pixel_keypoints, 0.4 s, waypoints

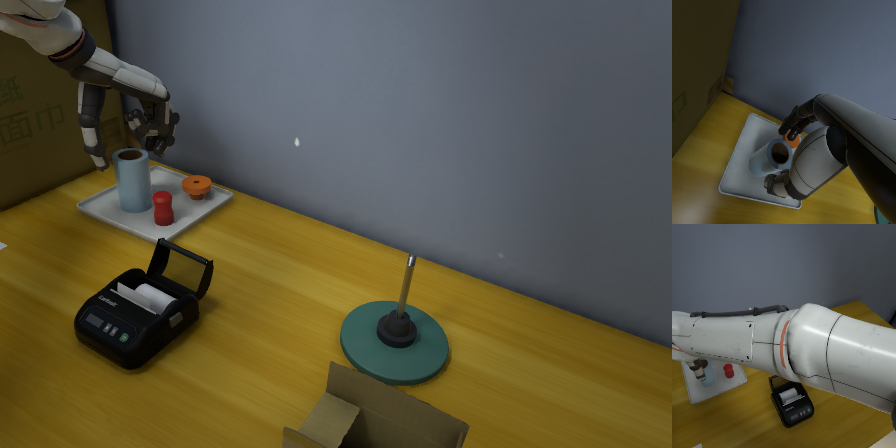R -354 -125 873, -11 84 53, 61 -37 70, 78, tips 21 17 177, 33 116 178, 9 116 178, -14 57 94, -30 56 84. Camera 1262, 10 -84 -54

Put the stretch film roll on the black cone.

R288305514273417519318395509t500506500i500496500m500496500r500500499l500500500
